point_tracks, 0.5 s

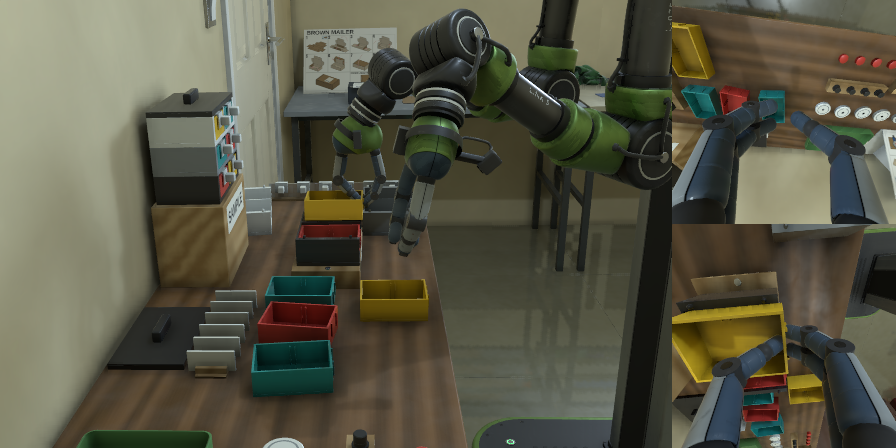R 48 -48 1347, 7 95 29, 100 -6 -6, 0, tips 0 -7 144, 12 7 146, -12 7 146. L 85 17 880, -22 91 35, -4 35 -93, 14, tips 0 16 145, 12 -15 146, -12 -15 146. Base. Camera 542, -3 -94 -35
0: (356.4, 133.2, 1.312)
1: (355.3, 197.3, 1.348)
2: (366.0, 196.6, 1.347)
3: (0.000, -0.007, 0.144)
4: (0.012, 0.007, 0.146)
5: (-0.012, 0.007, 0.146)
10: (430.8, 143.6, 0.838)
11: (405.3, 242.4, 0.864)
12: (403.9, 232.0, 0.896)
13: (0.000, 0.016, 0.145)
14: (0.012, -0.015, 0.146)
15: (-0.012, -0.015, 0.146)
base: (0.000, 0.000, 0.000)

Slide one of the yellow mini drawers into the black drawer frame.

0: (356.4, 138.2, 1.303)
1: (355.3, 201.2, 1.347)
2: (366.0, 200.6, 1.346)
3: (0.000, 0.020, 0.127)
4: (0.012, -0.016, 0.133)
5: (-0.012, -0.016, 0.133)
10: (430.9, 143.6, 0.838)
11: (405.4, 242.5, 0.864)
12: (403.9, 232.0, 0.896)
